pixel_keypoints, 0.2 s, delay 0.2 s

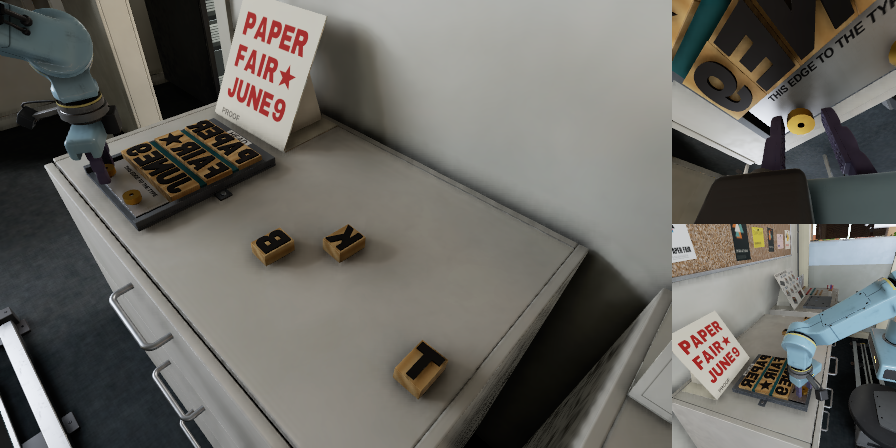R -395 -106 703, -2 74 67, 27 65 -71, 38. Base. Camera 434, 2 -74 -67

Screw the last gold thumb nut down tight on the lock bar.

R232311486249406470274417506 B500500500
